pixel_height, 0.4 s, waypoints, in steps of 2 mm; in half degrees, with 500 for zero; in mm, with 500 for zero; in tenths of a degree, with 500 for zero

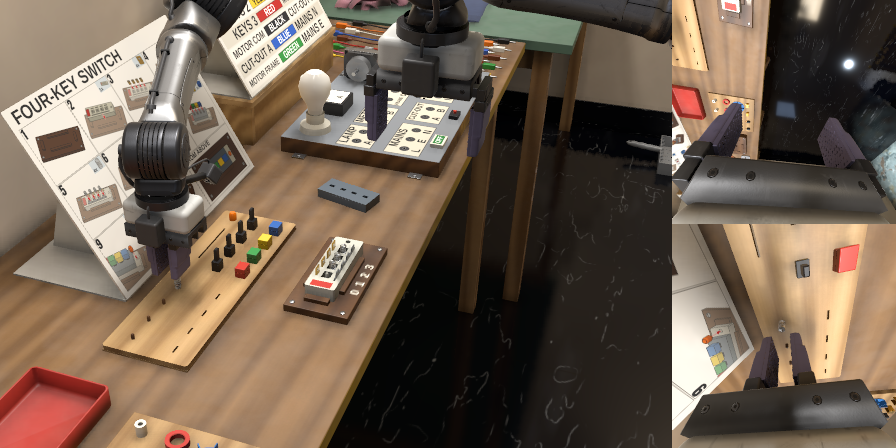R -226 668 971, 0 100 0, 94 0 -34, 18. L 93 387 803, 0 100 0, 94 0 -34, 94. Base. Camera 1528, 0 53 85, 100 0 0

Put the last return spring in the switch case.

R171277418500500500500 L425130571 B500500500
